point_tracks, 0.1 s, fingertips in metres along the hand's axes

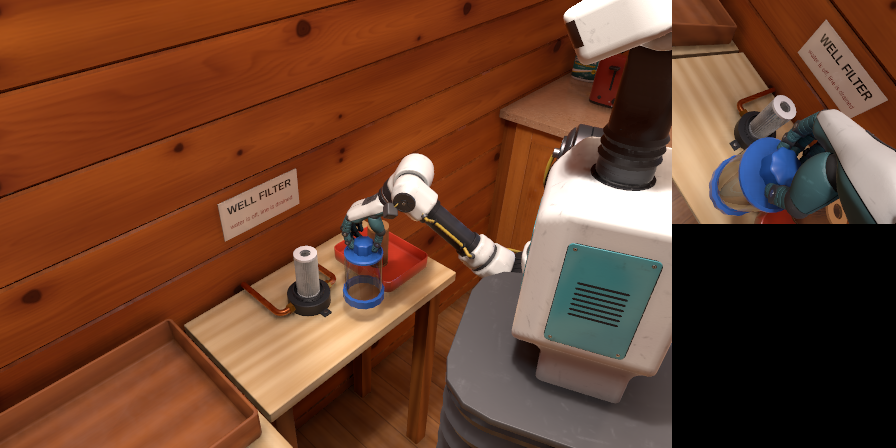R 63 48 1201, 3 81 59, -93 -19 32, 38, tips 15 21 124, 21 74 126, 3 73 125, -13 66 121, -28 68 109. Base. Camera 956, -4 -81 -58
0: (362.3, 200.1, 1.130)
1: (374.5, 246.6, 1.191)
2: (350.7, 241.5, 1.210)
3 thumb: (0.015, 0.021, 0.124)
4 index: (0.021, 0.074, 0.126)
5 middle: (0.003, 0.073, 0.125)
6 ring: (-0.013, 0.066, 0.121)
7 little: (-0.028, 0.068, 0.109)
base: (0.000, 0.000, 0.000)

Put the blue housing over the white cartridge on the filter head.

0: (361.5, 178.8, 1.100)
1: (371.1, 226.8, 1.164)
2: (352.8, 223.6, 1.176)
3 thumb: (0.018, 0.051, 0.115)
4 index: (0.021, 0.053, 0.121)
5 middle: (0.004, 0.061, 0.122)
